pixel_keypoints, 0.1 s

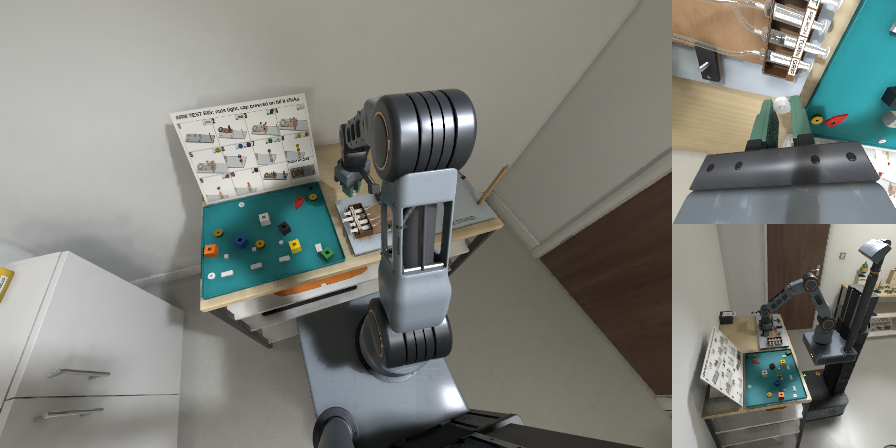R 47 -109 759, 0 56 83, -74 55 -38, 19. Base. Camera 682, 0 -57 -82

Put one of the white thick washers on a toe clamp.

R535394528533437518527440531 B500500500
